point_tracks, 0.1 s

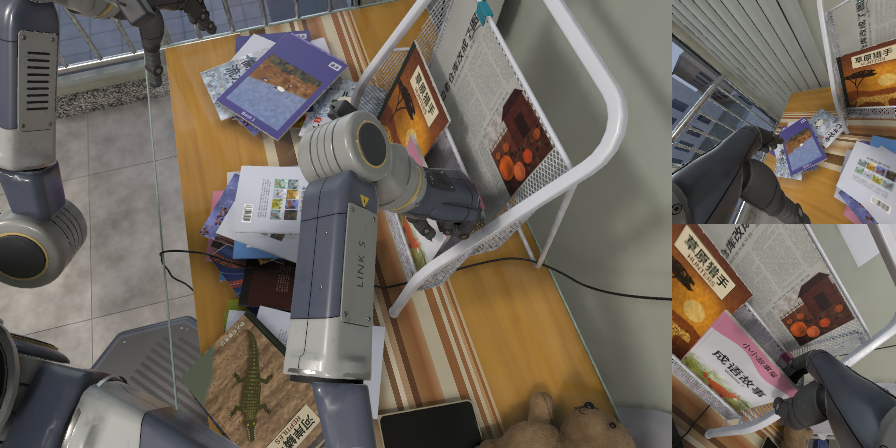R 137 6 622, 13 59 80, 94 -33 9, 14, tips 15 37 123, 24 66 124, 7 65 125, -10 42 57, -22 41 52. L -218 -245 655, 3 42 91, -52 78 -34, 96, tips 15 12 123, 21 -106 124, 4 -106 125, -13 -107 122, -28 -104 102. Camera 851, -4 -42 -91
0: (441.2, 166.6, 0.526)
1: (424.7, 231.9, 0.620)
2: (448.0, 223.6, 0.624)
3: (0.015, 0.037, 0.123)
4: (0.024, 0.066, 0.124)
5: (0.007, 0.065, 0.125)
6: (-0.010, 0.042, 0.057)
7: (-0.022, 0.041, 0.052)
10: (147.2, -26.7, 0.546)
11: (154.4, 77.9, 0.635)
12: (206.2, 24.4, 0.675)
13: (0.015, 0.012, 0.123)
14: (0.021, -0.106, 0.124)
15: (0.004, -0.106, 0.125)
16: (-0.013, -0.107, 0.122)
17: (-0.028, -0.104, 0.102)

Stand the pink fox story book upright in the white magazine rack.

0: (441.0, 166.3, 0.526)
1: (422.7, 232.4, 0.620)
2: (449.7, 222.7, 0.623)
3: (0.015, 0.030, 0.124)
4: (0.024, 0.064, 0.125)
6: (-0.010, 0.041, 0.063)
7: (-0.021, 0.040, 0.056)
10: (146.9, -26.7, 0.546)
11: (154.4, 77.9, 0.635)
12: (206.2, 24.4, 0.675)
